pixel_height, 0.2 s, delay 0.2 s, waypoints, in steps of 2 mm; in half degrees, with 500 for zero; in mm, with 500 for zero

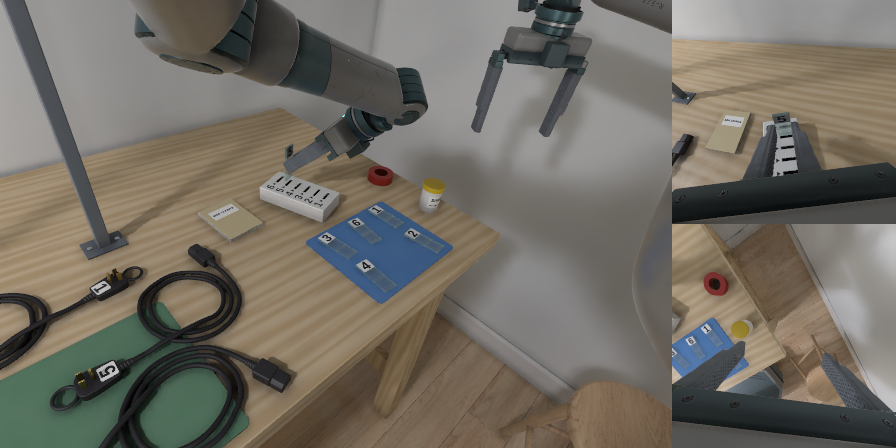R 365 284 690, 0 100 0, 100 0 7, 128. L -43 395 680, -65 69 31, 43 0 90, 25. Camera 1262, 6 62 78, 100 -10 0

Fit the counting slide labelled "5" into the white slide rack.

R511125489500500500500 L295162432499500499493
